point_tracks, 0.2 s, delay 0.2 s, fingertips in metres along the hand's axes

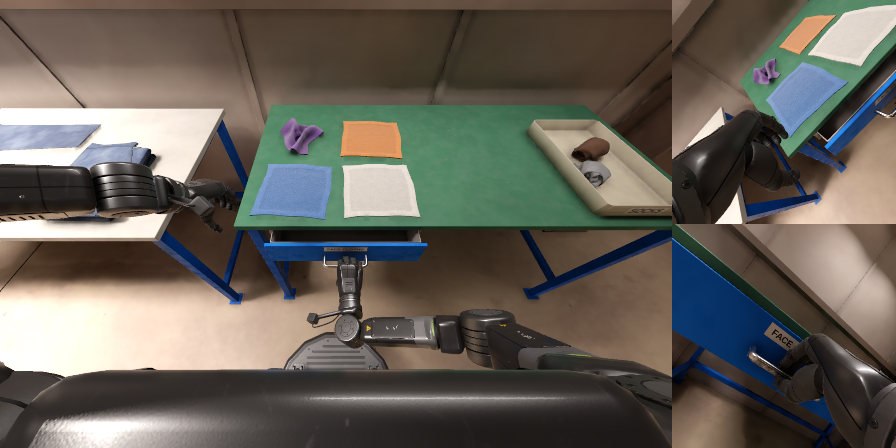R 23 136 748, 0 -20 98, 0 -98 -20, 0, tips 16 39 123, 22 49 123, 6 46 123, -12 50 122, -28 55 109. L -271 -17 549, 0 57 82, -26 79 -55, 50, tips 15 -14 124, 21 -79 125, 4 -79 125, -13 -80 122, -28 -82 109. Base. Head 0 54. Camera 1413, 0 -57 -82
0: (343.4, 279.8, 0.630)
1: (342.0, 266.6, 0.750)
2: (342.0, 260.9, 0.746)
3 thumb: (0.016, 0.039, 0.123)
4 index: (0.022, 0.049, 0.123)
5 middle: (0.006, 0.046, 0.123)
6 ring: (-0.012, 0.050, 0.122)
7 little: (-0.028, 0.055, 0.109)
10: (200.4, 180.2, 0.450)
11: (216.6, 227.4, 0.529)
12: (231.8, 205.1, 0.568)
13 thumb: (0.015, -0.014, 0.124)
14 index: (0.021, -0.079, 0.125)
15 middle: (0.004, -0.079, 0.125)
16 ring: (-0.013, -0.080, 0.122)
17 little: (-0.028, -0.082, 0.109)
base: (0.000, 0.000, 0.000)
head: (0.000, 0.948)

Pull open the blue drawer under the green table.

0: (343.5, 294.0, 0.604)
1: (342.0, 278.0, 0.724)
2: (342.1, 272.2, 0.720)
3 thumb: (0.019, 0.071, 0.107)
4 index: (0.020, 0.038, 0.118)
5 middle: (0.005, 0.040, 0.120)
6 ring: (-0.012, 0.045, 0.119)
7 little: (-0.027, 0.053, 0.108)
10: (200.3, 180.3, 0.450)
11: (216.6, 227.5, 0.529)
12: (231.8, 205.1, 0.568)
14 index: (0.021, -0.080, 0.125)
17 little: (-0.027, -0.082, 0.109)
